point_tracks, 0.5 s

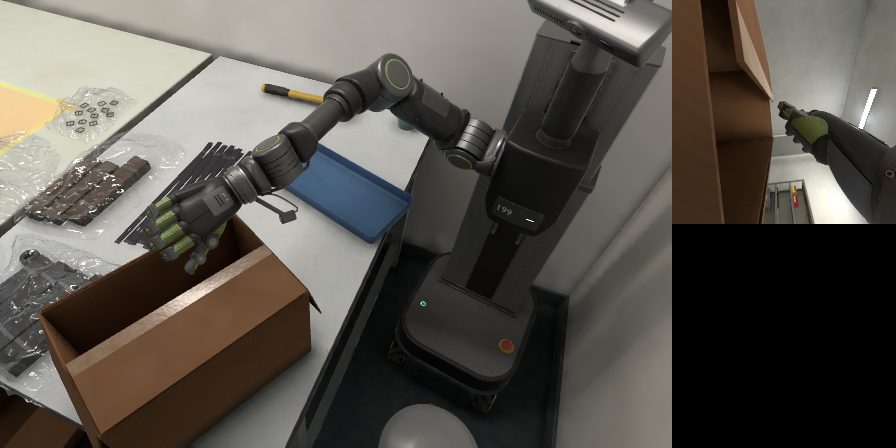R -261 30 712, -79 43 43, -28 37 -88, 0, tips 62 87 74, 26 81 95, 5 85 100, -15 79 95, -35 70 82. Camera 797, 2 -66 -75
0: (222.7, 208.1, 0.660)
1: (175.5, 239.2, 0.721)
2: (167.9, 244.3, 0.703)
3: (0.062, 0.087, 0.074)
4: (0.026, 0.081, 0.095)
5: (0.005, 0.085, 0.100)
6: (-0.015, 0.079, 0.095)
7: (-0.035, 0.070, 0.082)

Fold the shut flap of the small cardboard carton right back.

0: (232.1, 226.8, 0.688)
1: (184.1, 257.8, 0.744)
2: (178.0, 263.6, 0.726)
4: (0.025, 0.082, 0.095)
6: (-0.015, 0.080, 0.095)
7: (-0.035, 0.070, 0.083)
